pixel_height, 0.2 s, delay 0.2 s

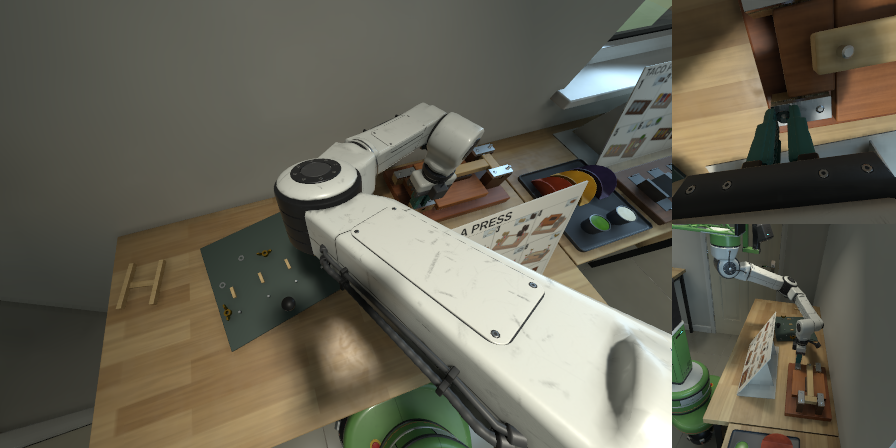R 234 538 345, 1 100 0, 96 -1 29, 15. Base. Head -17 63. Camera 618, 0 89 45, 100 0 0

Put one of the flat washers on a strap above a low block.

R417201078500500500515 B500500500 E500500
